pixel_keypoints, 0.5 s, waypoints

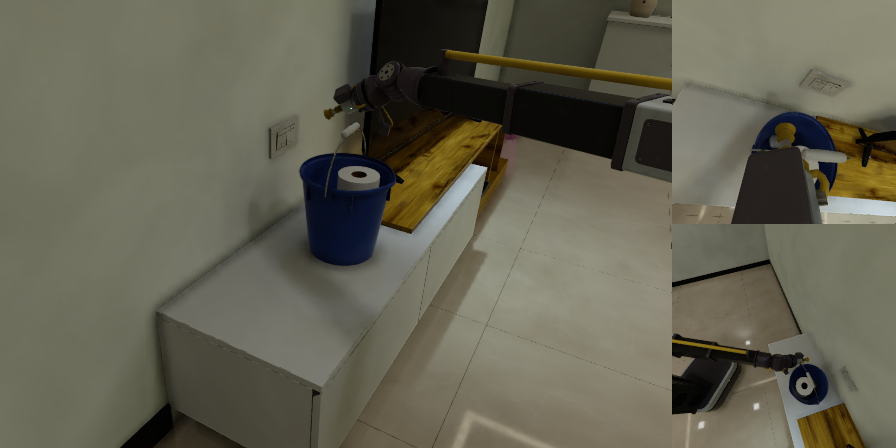R -20 -254 1217, -76 24 60, 18 -82 55, 40. Camera 793, 6 -87 -49

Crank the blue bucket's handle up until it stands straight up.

R531304498488348498493320498
